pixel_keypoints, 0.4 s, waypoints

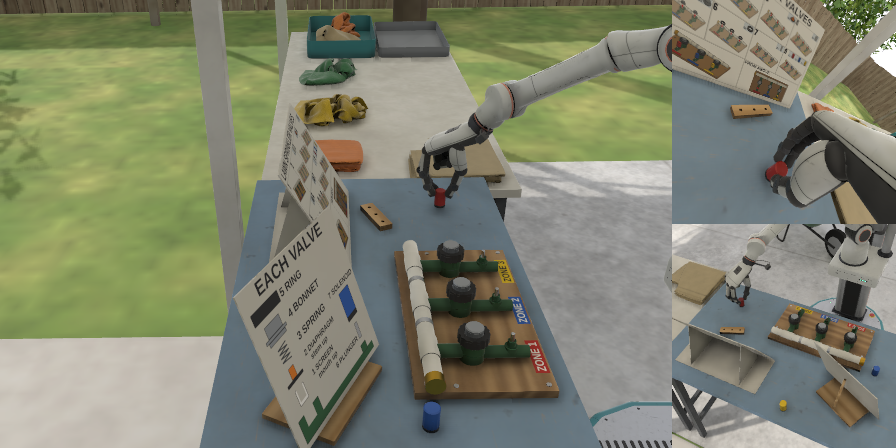R 273 -90 1742, 1 86 51, -88 -23 41, 21, tips 21 44 176, 34 86 178, 8 87 177, -14 58 82, -31 58 74. Base. Camera 1723, -1 -86 -51

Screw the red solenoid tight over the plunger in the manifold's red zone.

R611361457613430460604427457t501512497i499493498m500495498r499502498l500500499 B500500500
